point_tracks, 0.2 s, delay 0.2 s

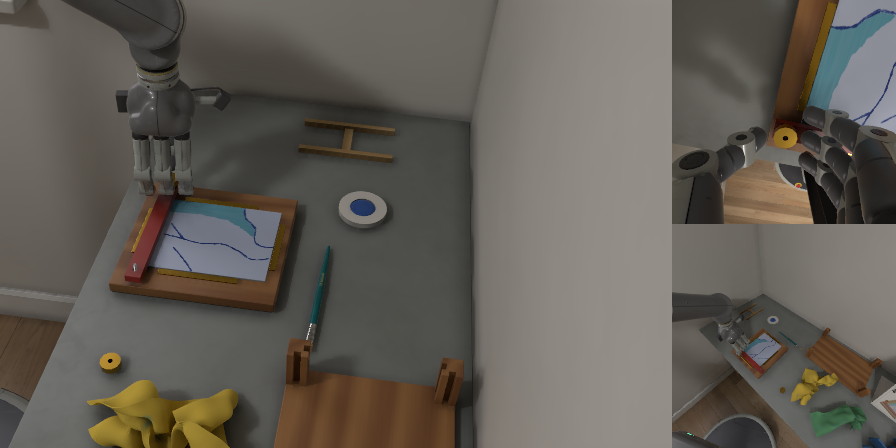R -269 -84 1278, -6 72 69, 6 69 -72, 39, tips 0 -32 176, 30 30 178, 0 30 178, -30 30 178. Base. Camera 905, 6 -72 -69
0: (161.4, 109.5, 1.196)
1: (170.0, 159.2, 1.299)
2: (166.8, 182.6, 1.257)
3: (0.000, -0.032, 0.176)
4: (0.030, 0.030, 0.178)
5: (0.000, 0.030, 0.178)
6: (-0.030, 0.030, 0.178)
base: (0.000, 0.000, 0.000)

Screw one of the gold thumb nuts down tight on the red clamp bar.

0: (159.8, 109.8, 1.194)
1: (153.5, 163.3, 1.289)
2: (180.7, 178.3, 1.266)
4: (0.030, 0.029, 0.178)
6: (-0.030, 0.029, 0.178)
